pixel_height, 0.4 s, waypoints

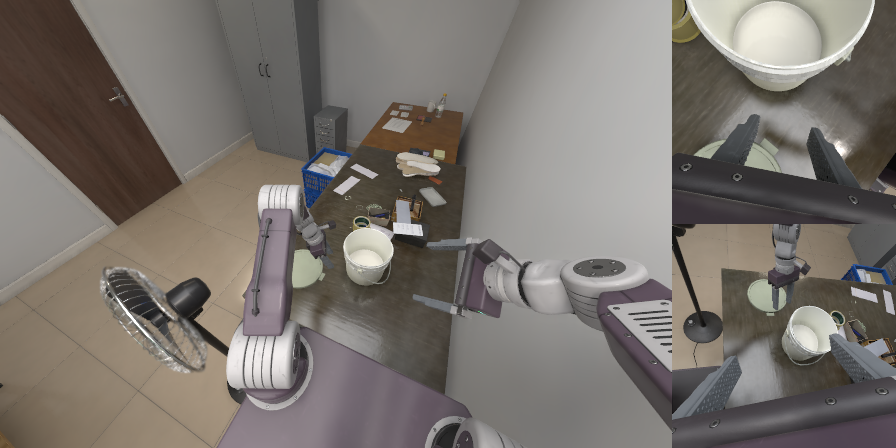R 201 430 259, -41 73 55, 36 -42 83, 110. L -24 778 533, 35 94 2, 6 0 -100, 60. Camera 940, 0 73 68, 100 0 0

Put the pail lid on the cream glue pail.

R427271511 L322269072504550524500
